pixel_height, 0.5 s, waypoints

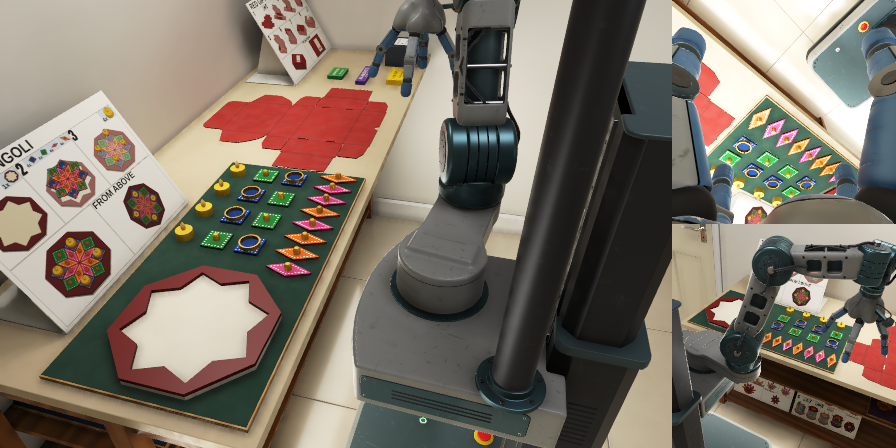R 156 406 1095, -4 100 -3, -31 -4 -95, 160, tips 0 -93 158, 93 0 158, 0 93 158, -93 0 158. Base. Camera 665, -2 59 81, 100 4 0

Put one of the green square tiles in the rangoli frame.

R322097203498501503500i500500500m500500500r500500500 B500500500
